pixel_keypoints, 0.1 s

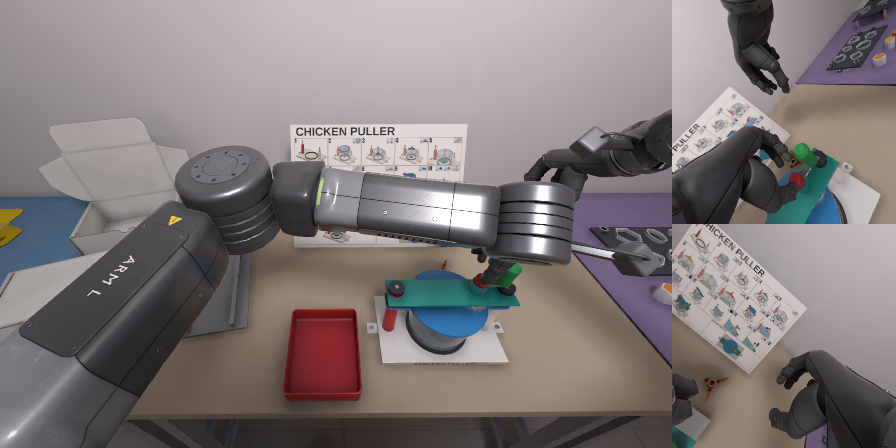R 365 -36 507, 0 72 70, -9 -69 71, 34, tips 15 22 124, 24 71 125, 7 72 126, -10 40 66, -21 39 59. L 250 72 472, 5 70 71, -42 66 -62, 28, tips 15 -26 124, 24 -68 125, 6 -68 125, -10 -40 66, -22 -40 59. Base. Camera 551, 0 -75 -66

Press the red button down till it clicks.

R742377501712486497692454504t500500500i500499500m500500500r500500500l500500500 L678477518649573512651538518t500500500i500501500m500501500r500499501l500500500 B500500500
